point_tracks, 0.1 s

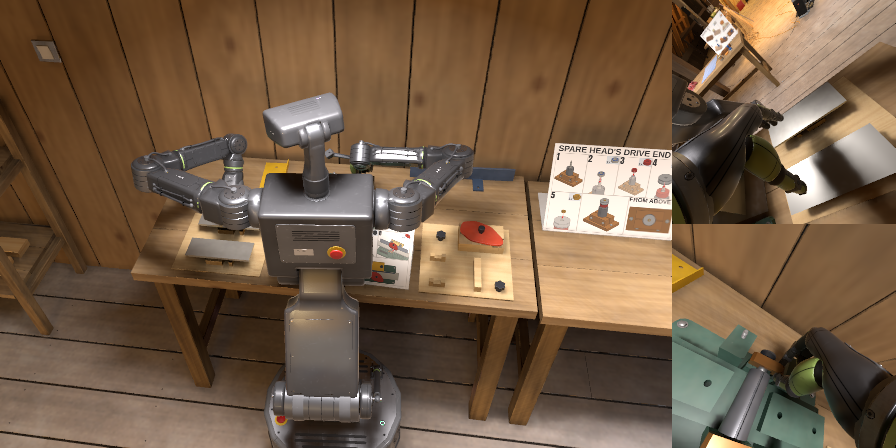R 70 -154 2065, -4 69 72, 15 -71 68, 3, tips 15 35 124, 16 60 125, 7 45 63, -10 43 56, -22 42 51. L -343 -43 1961, 4 69 72, 15 -72 68, 96, tips 15 13 123, 21 -106 124, 4 -106 125, -13 -107 122, -28 -104 102. Base. Camera 1501, -3 -70 -72
0: (357.7, 151.1, 1.978)
1: (355.0, 180.4, 2.057)
2: (355.9, 175.9, 2.072)
3: (0.015, 0.035, 0.124)
4: (0.016, 0.060, 0.125)
5: (0.007, 0.045, 0.063)
6: (-0.010, 0.043, 0.056)
7: (-0.022, 0.042, 0.051)
10: (223.6, 182.8, 1.874)
11: (234.7, 197.8, 2.000)
12: (225.1, 222.7, 1.921)
13: (0.015, 0.013, 0.123)
14: (0.021, -0.106, 0.124)
15: (0.004, -0.106, 0.125)
16: (-0.013, -0.107, 0.122)
17: (-0.028, -0.104, 0.102)
base: (0.000, 0.000, 0.000)

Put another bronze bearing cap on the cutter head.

0: (358.7, 152.5, 1.980)
1: (355.1, 181.1, 2.060)
2: (356.0, 177.2, 2.074)
3: (0.017, 0.052, 0.118)
4: (0.018, 0.043, 0.119)
6: (-0.010, 0.043, 0.055)
7: (-0.021, 0.041, 0.051)
10: (223.6, 182.8, 1.874)
11: (234.6, 197.8, 2.000)
12: (225.0, 222.7, 1.921)
